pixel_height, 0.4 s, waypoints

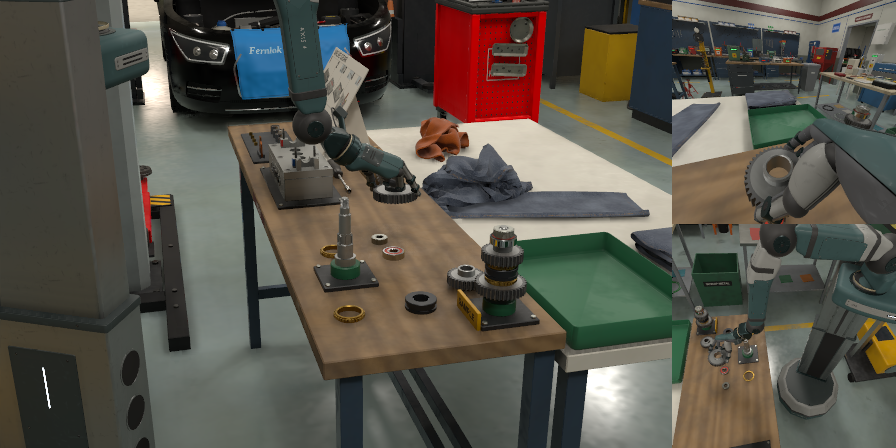R 111 543 1603, 27 80 54, 90 -1 -44, 54, tips 14 1 125, 16 96 126, 6 44 64. Base. Camera 698, -1 36 93, 100 2 0

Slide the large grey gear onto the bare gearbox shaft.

R364174204500510500486t506545494i502457497m500501498 B500500500
